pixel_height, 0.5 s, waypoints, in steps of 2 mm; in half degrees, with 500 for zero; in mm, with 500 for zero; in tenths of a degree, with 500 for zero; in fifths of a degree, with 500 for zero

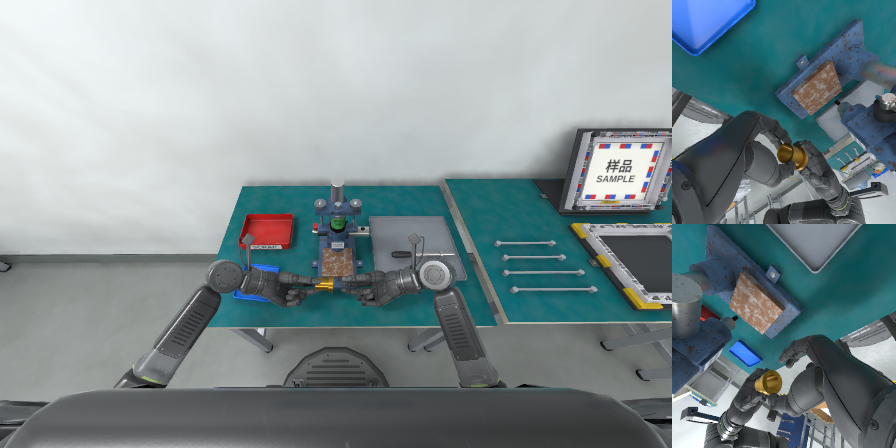R 30 563 237, -100 0 0, 0 100 9, 50, tips 15 15 124, 23 79 125, 6 79 126, -10 40 66, -21 39 59. L -52 563 236, 100 0 0, 0 -100 -9, 23, tips 14 -28 124, 23 -66 125, 5 -66 125, -10 -43 56, -22 -42 51. Base. Head 0 52. Camera 1443, 0 79 61, 100 0 0

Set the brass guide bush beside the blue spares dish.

R333284439500503501501t500500500i500500500r500500500l500500500 L315283440500500500485t502474491i498514496m500513495r500501500l500500500 B500500500
